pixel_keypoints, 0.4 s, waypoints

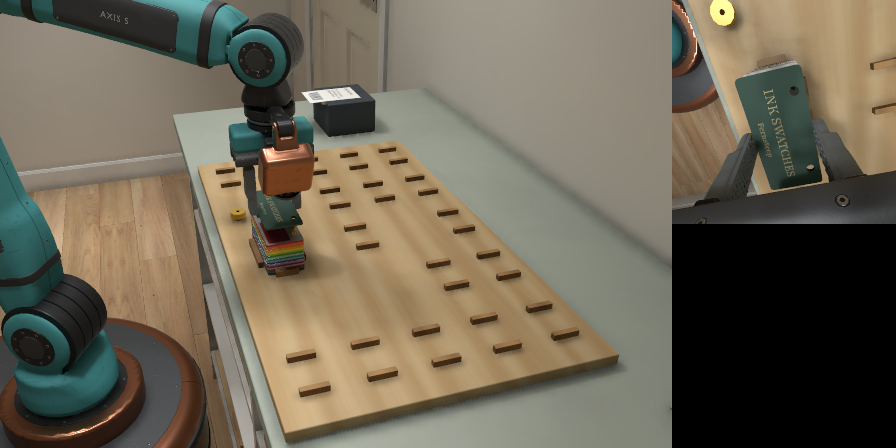R -90 -32 1001, 0 87 49, 95 -15 26, 54. Camera 565, 0 -87 -49

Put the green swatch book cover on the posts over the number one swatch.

R434362506418480506459471503
